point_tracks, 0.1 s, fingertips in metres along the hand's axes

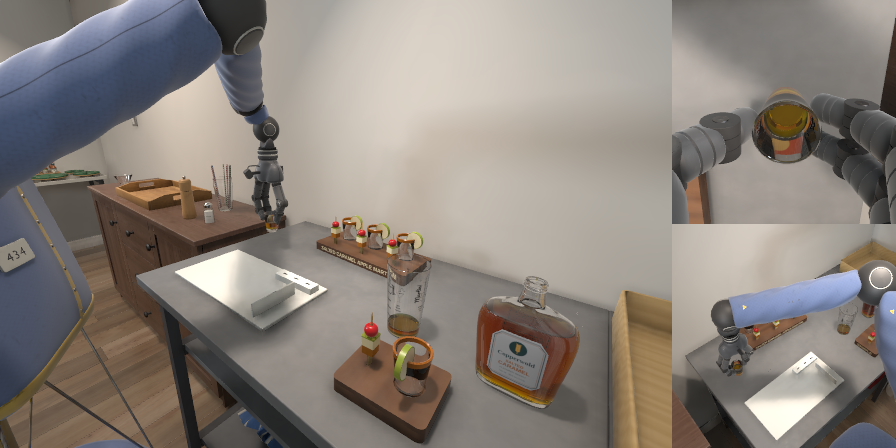R -208 -30 988, -1 95 33, -71 -24 66, 35, tips 0 -29 176, 15 28 178, -15 29 178. Base. Camera 401, 1 -95 -32
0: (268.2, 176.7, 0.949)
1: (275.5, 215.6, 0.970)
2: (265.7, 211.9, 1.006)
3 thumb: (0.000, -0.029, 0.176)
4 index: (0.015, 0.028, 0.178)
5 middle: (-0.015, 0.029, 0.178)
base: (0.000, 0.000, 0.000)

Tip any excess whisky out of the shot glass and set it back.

0: (277.4, 172.5, 0.905)
1: (283.2, 212.8, 0.931)
2: (275.6, 210.0, 0.958)
3 thumb: (0.000, -0.021, 0.174)
4 index: (0.015, 0.021, 0.176)
5 middle: (-0.015, 0.021, 0.176)
